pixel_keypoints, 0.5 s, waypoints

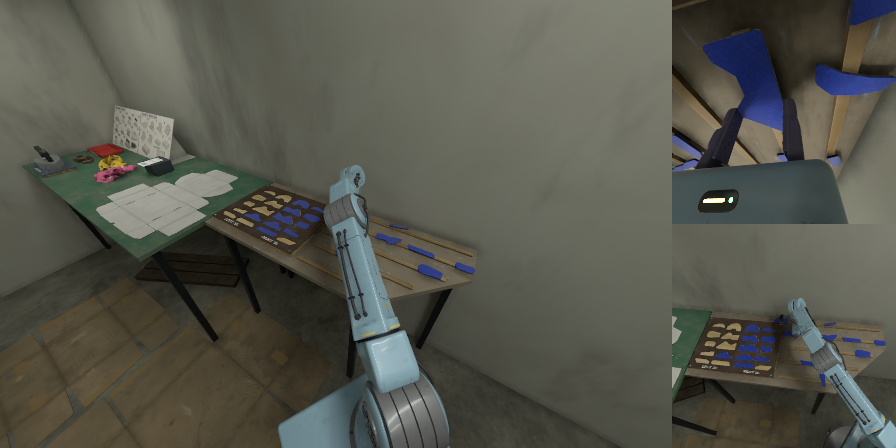R 63 -28 988, -1 79 61, 50 -53 69, 49. Head -26 38. Camera 619, 0 -79 -62

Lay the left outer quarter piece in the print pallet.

R513446477512488480512477478
